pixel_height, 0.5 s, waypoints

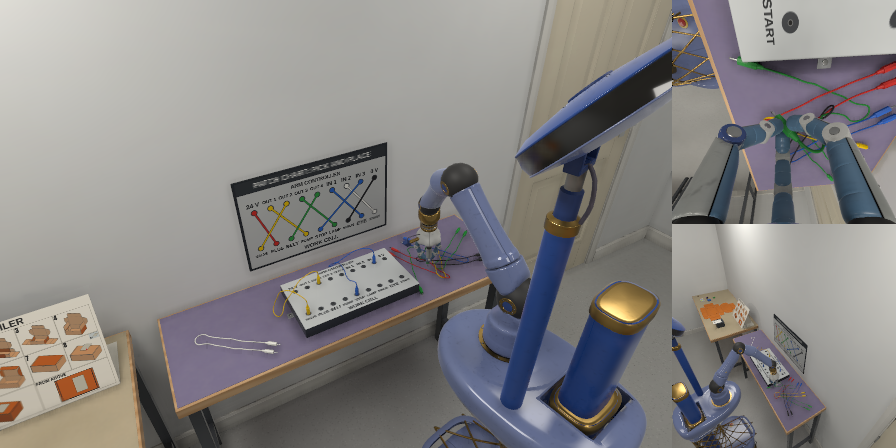R 286 1049 1271, 6 99 9, 11 -9 99, 7, tips 0 -10 145, 13 5 146, -11 4 146. Base. Camera 1157, -3 57 82, 100 6 0

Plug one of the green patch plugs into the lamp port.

R425242148571503494493t500500500i491498496m509499496 B500500500
